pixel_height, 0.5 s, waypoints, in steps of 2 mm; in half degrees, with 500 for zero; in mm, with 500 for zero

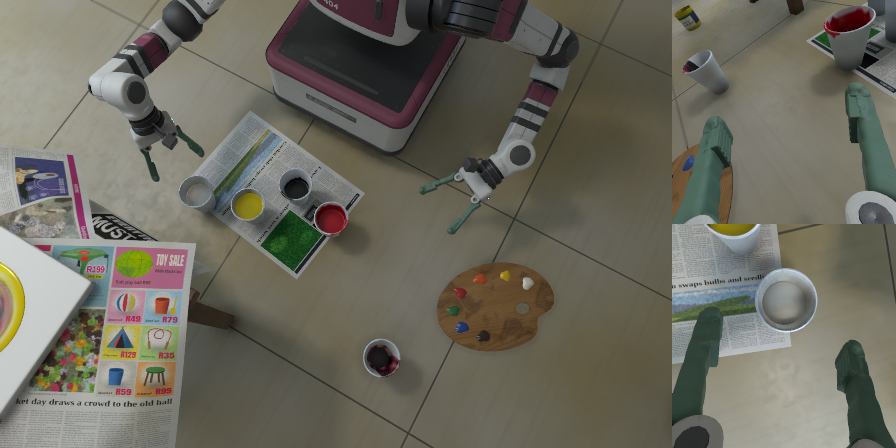R -374 1059 427, 22 91 -36, -85 0 -52, 100. L 227 1089 322, -78 37 -50, -50 9 86, 100. Camera 1245, -1 97 26, 100 1 0

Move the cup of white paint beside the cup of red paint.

R181168075 L435212063
